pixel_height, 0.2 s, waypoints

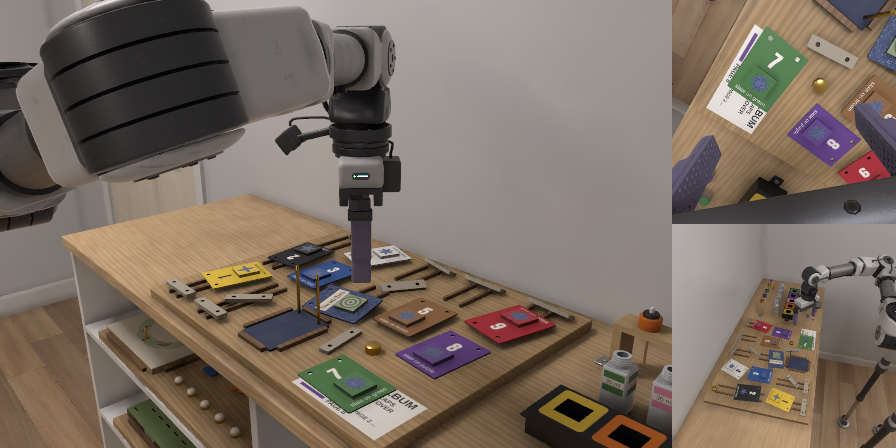R 24 265 681, -1 100 0, 3 0 100, 110. Base. Camera 448, -1 32 95, 100 2 0

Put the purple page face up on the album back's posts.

R391289126500547499460 B500500500
